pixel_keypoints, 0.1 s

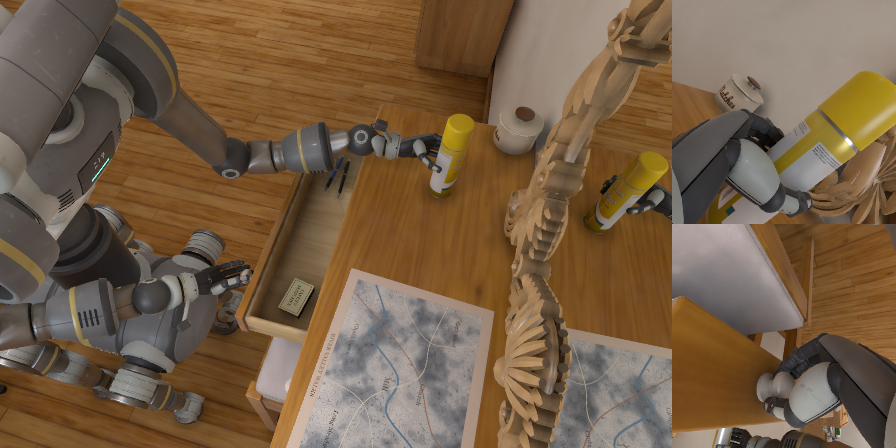R -200 120 1006, 95 -29 -10, 13 8 99, 20, tips 14 23 104, 19 54 105, 4 58 105, -10 51 102, -23 53 92. L 248 -140 982, 64 64 -42, -77 53 -36, 55, tips 13 -4 104, 18 -71 105, 4 -72 105, -10 -73 102, -23 -70 92. Camera 940, 1 -56 -83

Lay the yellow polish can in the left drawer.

R351595505397574513401573499t502528488i498485494m500489496r500500500l500500500 L572359499600415501621393498t500499500i500500500m500505500r500505500l500506500
